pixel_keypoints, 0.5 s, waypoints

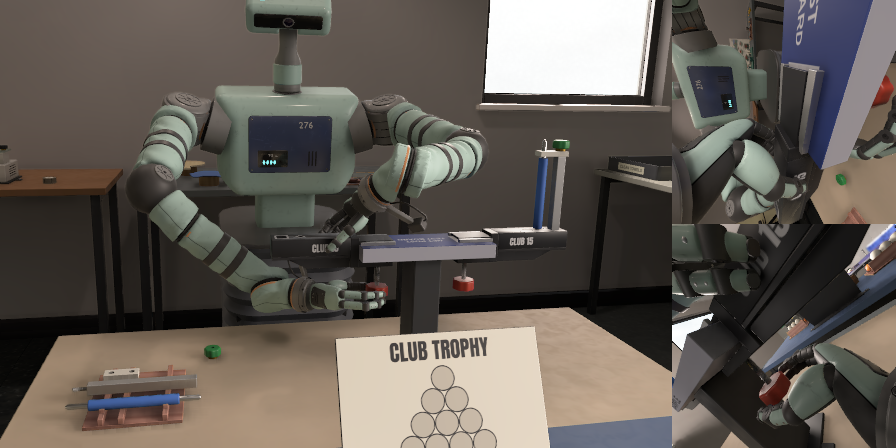R 69 122 1152, 98 -5 20, 21 20 -96, 49, tips 13 8 105, 18 70 106, 4 70 105. L -13 34 1120, -67 74 4, 18 22 -96, 34, tips 12 -13 105, 17 -59 105, 3 -59 105. Base. Camera 498, 2 -98 -22

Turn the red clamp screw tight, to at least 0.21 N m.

R471614503531591504542603498t500500500i500501500m500500500 L538450500494530507491522494t503466489i500522492m501513495 B500500500
